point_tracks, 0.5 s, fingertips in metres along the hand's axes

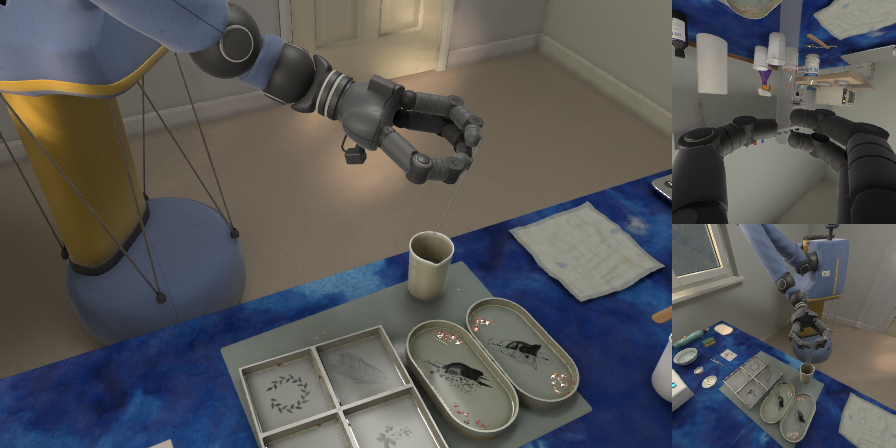R 170 -83 747, 89 43 -13, 39 -61 69, 12, tips 0 -18 158, 15 16 160, -15 16 160. Camera 1496, 0 -74 -67
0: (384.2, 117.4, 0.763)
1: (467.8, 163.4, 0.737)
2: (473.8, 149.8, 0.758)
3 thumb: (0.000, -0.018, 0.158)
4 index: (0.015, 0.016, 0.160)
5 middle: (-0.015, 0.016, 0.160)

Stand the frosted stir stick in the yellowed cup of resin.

0: (379.9, 148.5, 0.796)
1: (462.3, 187.8, 0.770)
2: (466.1, 179.0, 0.784)
3 thumb: (0.000, -0.015, 0.156)
4 index: (0.015, 0.013, 0.159)
5 middle: (-0.015, 0.013, 0.159)
